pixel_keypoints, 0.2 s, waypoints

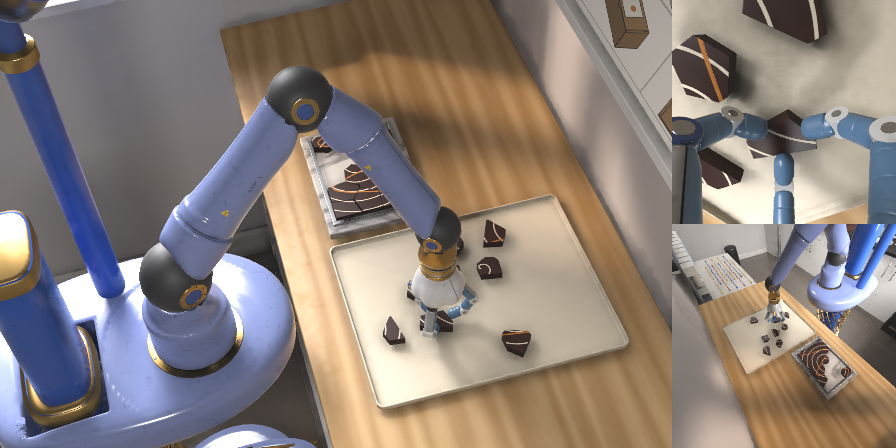R 181 168 1887, 8 64 77, 65 55 -52, 32, tips 0 -23 133, 21 12 133, -21 12 133. Base. Camera 2428, -8 -63 -77

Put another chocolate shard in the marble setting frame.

R601580500594630498608649502t500503497i493497496m507496495 B500500500
